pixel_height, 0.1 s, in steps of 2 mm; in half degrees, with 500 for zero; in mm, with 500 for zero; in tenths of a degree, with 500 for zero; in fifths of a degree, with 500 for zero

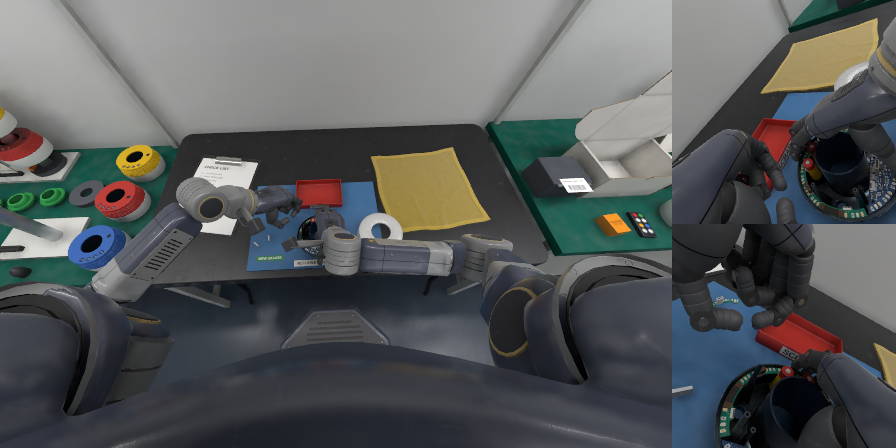R -48 598 278, -21 98 6, -4 -7 100, 96, tips 16 -33 110, 22 120 115, 4 121 117, -13 117 116, -28 113 96. L -123 535 300, 19 98 -5, -65 9 -76, 1, tips 18 -35 105, 19 -58 106, 6 -44 73, -10 -40 65, -21 -39 59. Base. Head -3 62. Camera 1370, 0 88 47, 100 0 0

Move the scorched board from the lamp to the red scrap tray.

R318236385500500500500t499509505i499497502m500500499r500501499l500500500 L290218418500500500504t500502501i499496501m500500500r500500501l500500501 B500500500 E500499
